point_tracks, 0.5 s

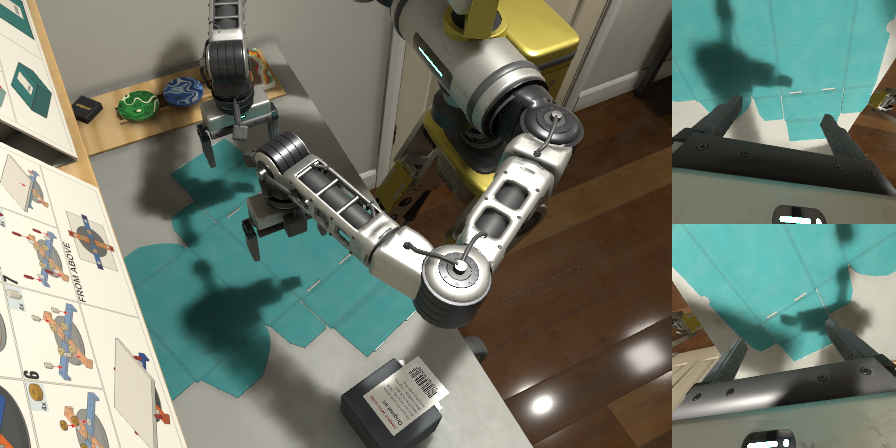R -172 -138 1150, -1 56 83, -90 35 -25, 110. L -78 26 1040, -2 56 83, 90 -35 26, 110. Base. Camera 1037, 2 -56 -83
0: (233.7, 101.0, 1.051)
1: (274.3, 137.1, 1.166)
2: (207.8, 159.6, 1.133)
10: (284.8, 195.9, 0.941)
11: (323.5, 225.4, 1.057)
12: (251.5, 252.9, 1.024)
base: (0.000, 0.000, 0.000)

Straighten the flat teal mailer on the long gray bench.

0: (225.5, 125.2, 1.130)
1: (244.1, 161.6, 1.238)
2: (223.0, 173.2, 1.221)
10: (333.1, 225.0, 1.006)
11: (343.0, 255.8, 1.114)
12: (320.5, 270.4, 1.096)
